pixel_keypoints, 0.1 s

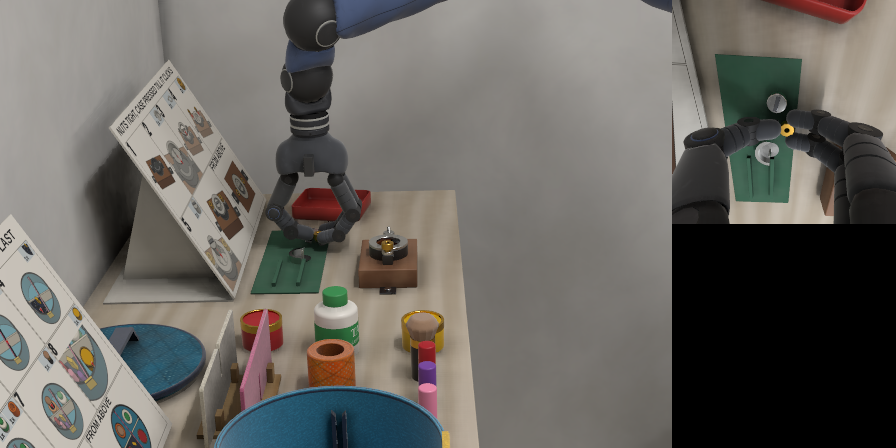R -31 24 1749, 5 93 36, 100 -2 -9, 5, tips 0 -15 158, 15 12 159, -15 13 160. Base. Camera 1459, -5 -93 -36

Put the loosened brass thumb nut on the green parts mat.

R475423502473529502486529502t500503498i500499499m500498499 B500500500
